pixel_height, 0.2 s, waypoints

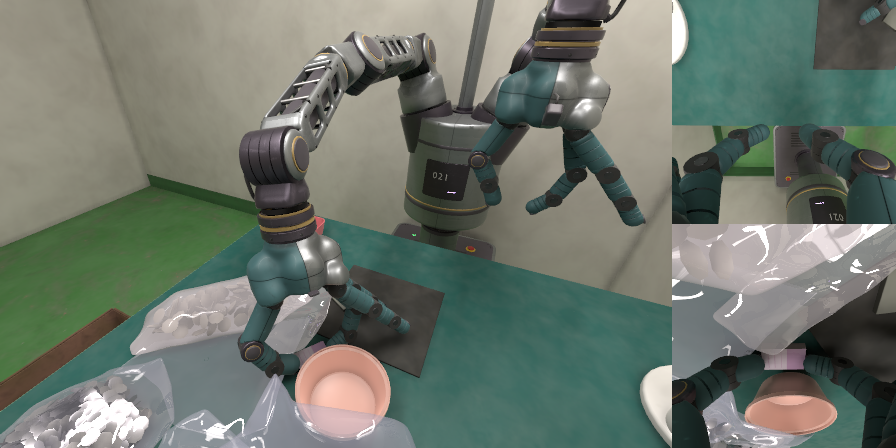R -42 481 336, 13 96 -23, 89 -1 46, 51, tips 0 -41 211, 37 164 207, 0 39 214, -37 164 207. L 342 269 531, 0 100 0, -89 0 46, 42, tips 0 37 232, 37 -164 207, 0 -34 235, -37 -164 207. Camera 491, 0 52 85, 100 1 0

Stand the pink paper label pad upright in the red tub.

R313358009500500500482t500503499i500490508m500495499r500491508 L514196222500500500499t500499500m500500500r500501500
